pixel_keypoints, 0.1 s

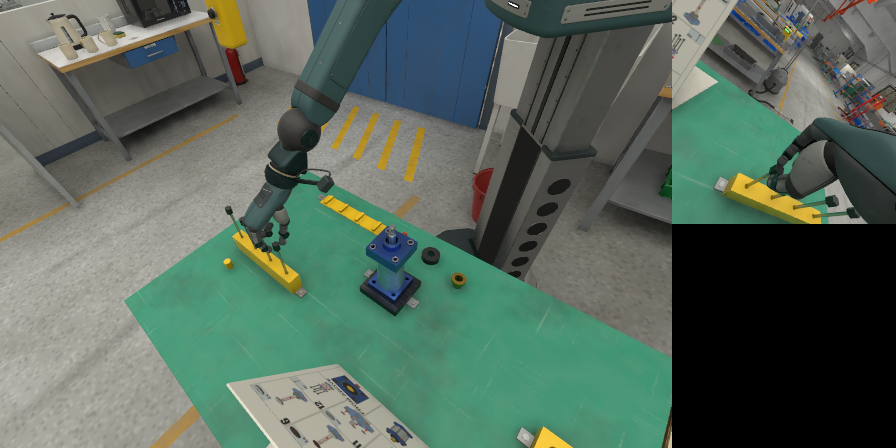R -126 41 657, 11 68 72, -83 47 -31, 7, tips 15 32 125, 15 63 126, 7 44 74. Base. Camera 645, -11 -68 -72

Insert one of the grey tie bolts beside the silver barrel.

R422464500443524498434532502t500506500i501495500m500500500 B500500500
